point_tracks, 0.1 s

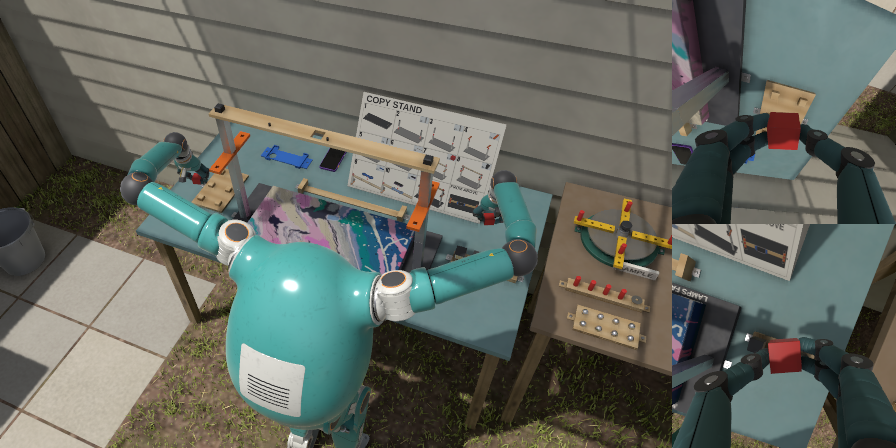R 502 -20 1884, 5 43 90, 100 -1 -5, 26, tips 0 -21 145, 12 22 147, -12 22 146. L -505 -167 2087, 8 41 91, -98 -11 14, 26, tips 0 21 145, 12 -22 147, -12 -21 147. Base. Camera 2346, -4 -66 -75
0: (495.1, 199.8, 1.776)
1: (480.9, 217.0, 1.885)
2: (495.0, 216.8, 1.883)
3: (0.000, -0.021, 0.145)
4: (0.012, 0.022, 0.147)
5: (-0.012, 0.022, 0.146)
10: (185.5, 160.1, 1.978)
11: (190.1, 176.4, 2.090)
12: (202.0, 177.6, 2.084)
13: (0.000, 0.021, 0.145)
14: (0.012, -0.022, 0.147)
15: (-0.012, -0.021, 0.147)
base: (0.000, 0.000, 0.000)

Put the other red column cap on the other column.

0: (492.9, 190.4, 1.734)
1: (479.6, 209.1, 1.842)
2: (489.1, 208.0, 1.843)
3: (0.000, 0.006, 0.132)
4: (0.012, 0.000, 0.138)
5: (-0.012, 0.003, 0.139)
10: (180.3, 148.2, 1.940)
11: (187.6, 165.0, 2.052)
12: (195.8, 165.8, 2.048)
13: (0.000, -0.006, 0.133)
14: (0.012, -0.001, 0.139)
15: (-0.012, 0.002, 0.138)
